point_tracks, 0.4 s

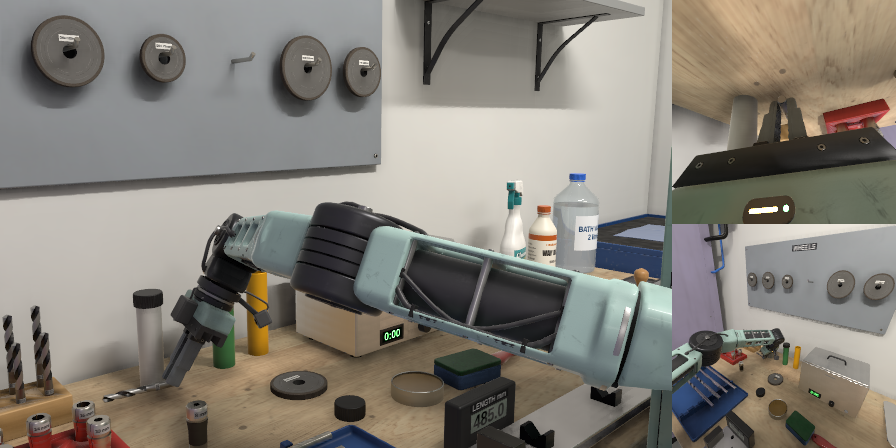R -245 227 925, -46 89 -10, 49 16 -85, 11. Camera 1311, 0 -99 -16
0: (210.5, 302.4, 0.936)
1: (170.0, 370.2, 0.938)
2: (175.5, 377.8, 0.912)

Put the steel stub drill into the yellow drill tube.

0: (216.0, 252.1, 0.922)
1: (186.5, 323.8, 0.935)
2: (192.4, 329.0, 0.920)
